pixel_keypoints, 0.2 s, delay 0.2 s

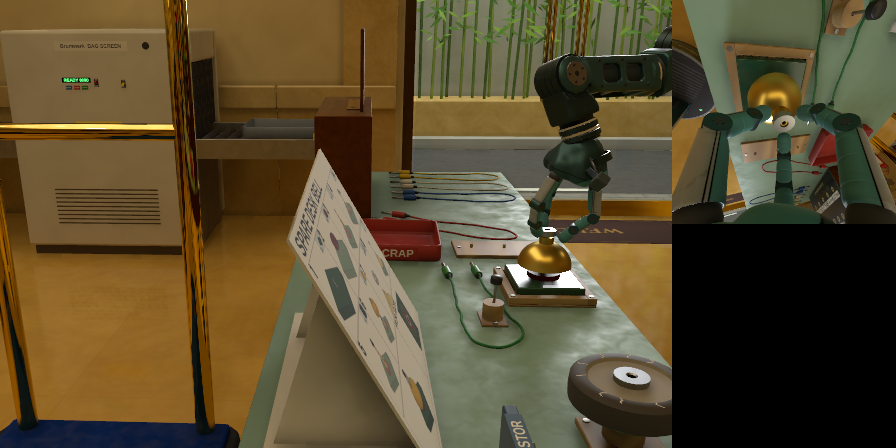R 354 6 1095, -25 88 40, -85 -40 34, 36, tips 0 -26 153, 23 13 153, -23 13 153. Base. Camera 1323, 0 -96 -29

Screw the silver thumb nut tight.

R733399528724507523697499480i500500500m500500500 B500500500
